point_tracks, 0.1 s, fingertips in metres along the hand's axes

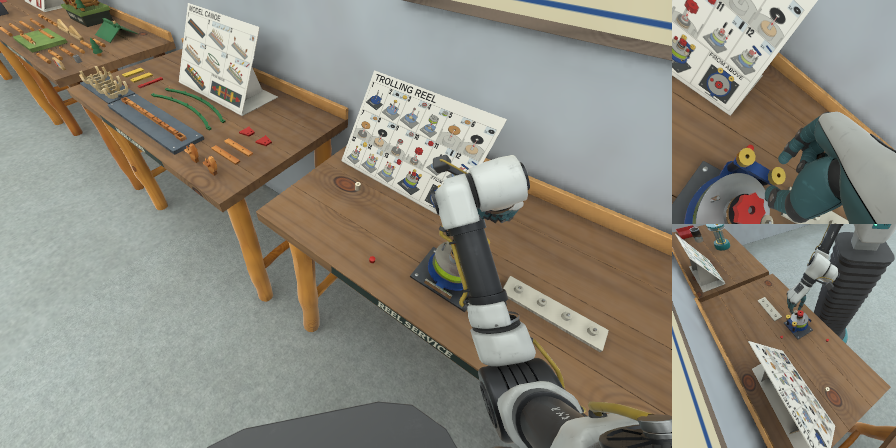R 306 -1 695, 0 66 75, 66 -57 49, 16, tips 15 25 125, 15 69 125, 7 44 72, -10 40 65, -21 39 57. Base. Camera 1554, 0 -65 -76
0: (497.3, 180.7, 0.604)
1: (472.3, 227.3, 0.686)
2: (479.7, 217.9, 0.703)
3 thumb: (0.015, 0.025, 0.125)
4 index: (0.015, 0.069, 0.125)
5 middle: (0.007, 0.044, 0.072)
6 ring: (-0.010, 0.040, 0.065)
7 little: (-0.021, 0.039, 0.057)
base: (0.000, 0.000, 0.000)

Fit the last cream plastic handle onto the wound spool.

0: (483.4, 171.4, 0.648)
1: (462.1, 216.2, 0.730)
2: (468.2, 207.2, 0.749)
3 thumb: (0.015, 0.026, 0.125)
4 index: (0.015, 0.068, 0.125)
5 middle: (0.007, 0.044, 0.073)
7 little: (-0.021, 0.039, 0.058)
